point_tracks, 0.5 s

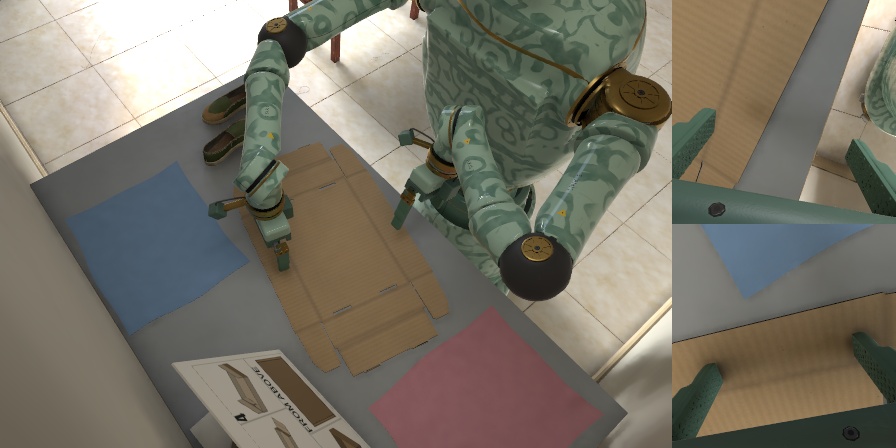R -125 32 1046, -1 53 85, -43 -77 47, 110. L 162 -24 1054, -25 66 71, 74 -35 58, 110. Base. Camera 926, 2 -52 -85
0: (265.0, 205.3, 0.944)
1: (283.6, 266.5, 1.015)
2: (259.0, 214.2, 1.077)
10: (440.7, 166.0, 0.968)
11: (437.9, 199.9, 1.091)
12: (394.9, 222.2, 1.016)
base: (0.000, 0.000, 0.000)

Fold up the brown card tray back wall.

0: (265.7, 207.3, 0.949)
1: (284.2, 268.1, 1.020)
2: (259.7, 215.9, 1.081)
10: (440.7, 166.1, 0.968)
11: (437.9, 200.0, 1.091)
12: (394.8, 222.2, 1.017)
